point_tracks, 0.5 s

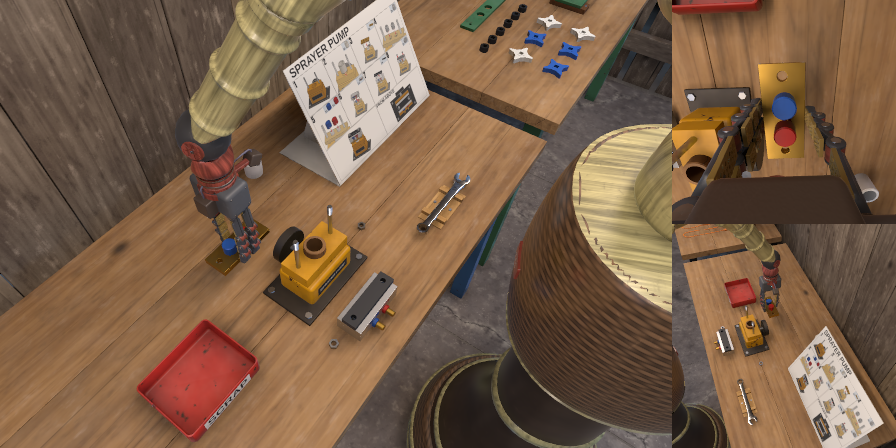R -193 33 965, 2 61 79, -81 -46 37, 51. Camera 902, 0 -60 -80
0: (223.3, 200.2, 0.869)
1: (249.1, 249.0, 0.951)
2: (222.1, 231.6, 0.978)

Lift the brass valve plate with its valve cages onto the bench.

0: (224.6, 228.5, 0.937)
1: (245.9, 270.8, 1.021)
2: (224.2, 255.7, 1.043)
